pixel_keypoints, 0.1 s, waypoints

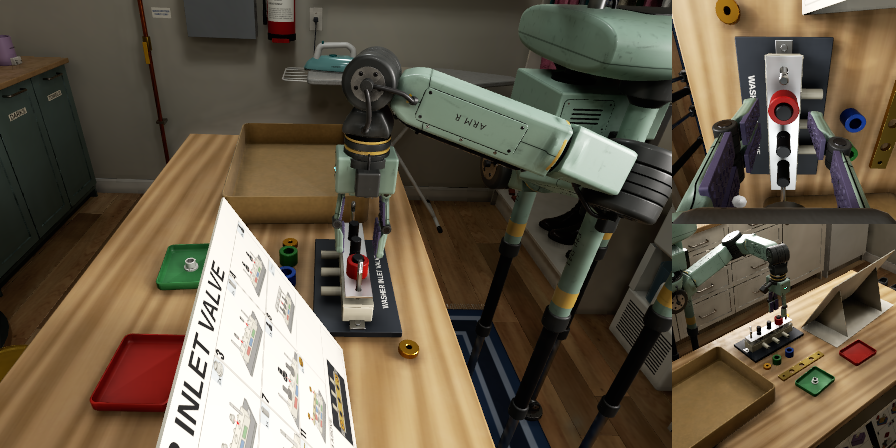R 36 26 674, -4 85 52, -100 -2 -4, 46. Base. Camera 1383, 4 -85 -52

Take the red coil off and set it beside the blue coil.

R526450528541550526500549526 B500500500
